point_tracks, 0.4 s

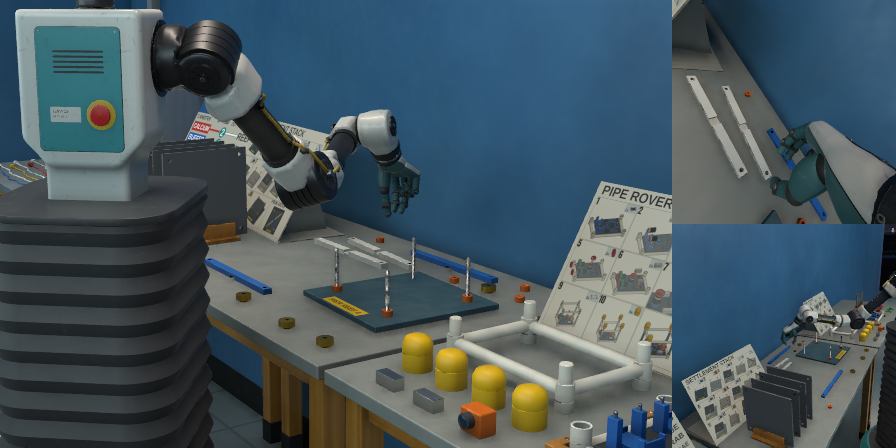R 128 -34 2285, 0 98 22, 50 -19 84, 33, tips 15 23 124, 24 71 125, 6 71 125, -10 40 66, -21 39 59. Base. Camera 615, 0 -98 -22
0: (392.6, 155.0, 2.259)
1: (386.7, 210.1, 2.263)
2: (397.4, 205.8, 2.308)
3: (0.015, 0.023, 0.124)
4: (0.024, 0.071, 0.125)
5: (0.006, 0.071, 0.125)
6: (-0.010, 0.040, 0.066)
7: (-0.021, 0.039, 0.059)
base: (0.000, 0.000, 0.000)

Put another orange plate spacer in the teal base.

0: (423.3, 176.3, 2.221)
1: (414.6, 232.1, 2.227)
2: (429.7, 227.9, 2.268)
3: (0.015, 0.021, 0.124)
4: (0.024, 0.072, 0.125)
5: (0.006, 0.072, 0.125)
